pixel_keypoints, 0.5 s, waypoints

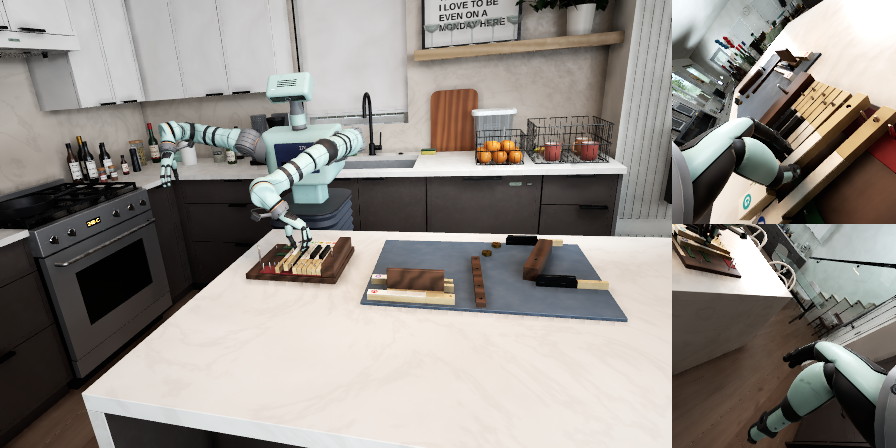R -623 -160 1625, 8 94 33, -3 33 -94, 81, tips 13 -10 103, 20 89 104, 5 90 105. L -111 72 1309, 11 94 32, -96 2 28, 8, tips 13 -28 104, 19 -48 105, 5 -48 105. Base. Camera 1450, -8 -94 -33

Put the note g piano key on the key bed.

R330389500t500500499i500500500m500500500 L458476499461531498466531501t501489497i499506498m500504498 B500500500
